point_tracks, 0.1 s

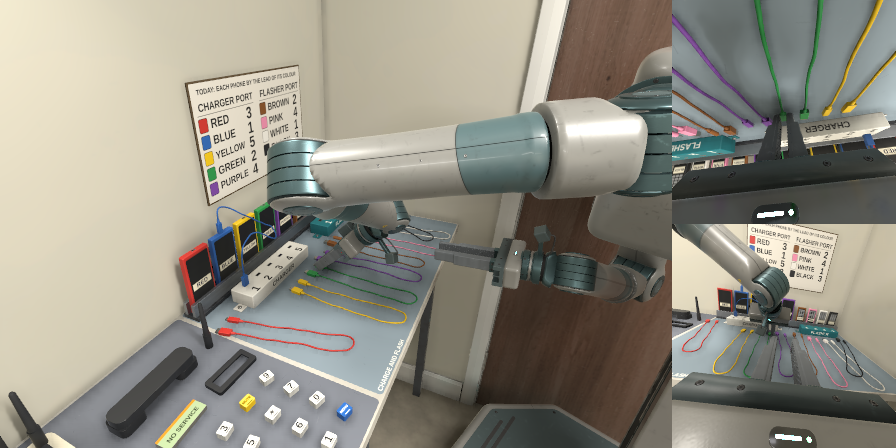R 244 62 861, -86 -13 49, 50 -41 76, 26. L -37 103 997, -62 48 62, -47 42 -78, 11. Base. Camera 569, -1 -89 -46
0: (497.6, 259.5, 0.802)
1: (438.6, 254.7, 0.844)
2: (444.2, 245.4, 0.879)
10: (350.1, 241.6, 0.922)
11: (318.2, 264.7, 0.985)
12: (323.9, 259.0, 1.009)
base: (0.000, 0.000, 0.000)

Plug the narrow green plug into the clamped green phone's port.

0: (497.6, 259.4, 0.802)
1: (438.5, 254.7, 0.844)
2: (444.2, 245.4, 0.879)
10: (350.1, 237.0, 0.916)
11: (319.0, 259.6, 0.983)
12: (322.7, 255.9, 0.999)
